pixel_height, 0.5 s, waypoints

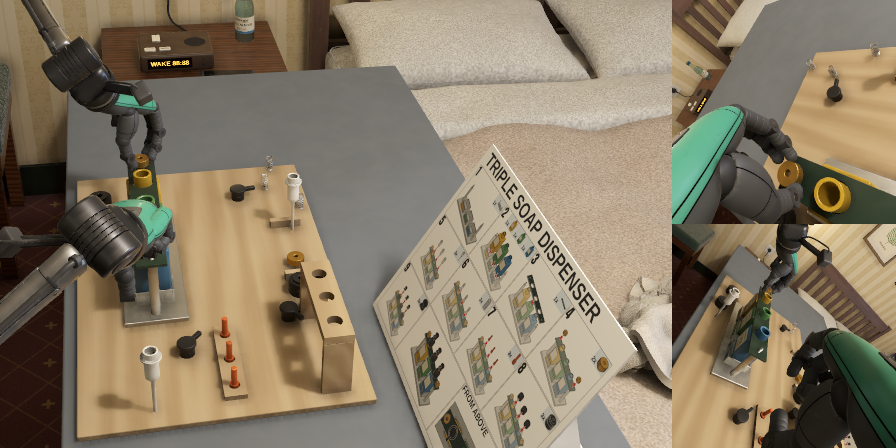R -210 700 911, 7 96 28, -4 -28 96, 21, tips 16 21 106, 17 72 107, 6 43 75, -10 40 66, -22 39 59. L -270 772 1294, 2 100 0, -46 1 -89, 24, tips 14 -26 124, 24 -61 123, 6 -70 126, -10 -43 56, -22 -42 50. Base. Camera 902, 2 56 82, 100 -4 0

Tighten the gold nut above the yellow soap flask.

R133268203500500500499t500500500i500499499m500500499r500500500l501500501 L139156129500500501497t502499500i499496502m500504499r500503510l501503509 B500500500
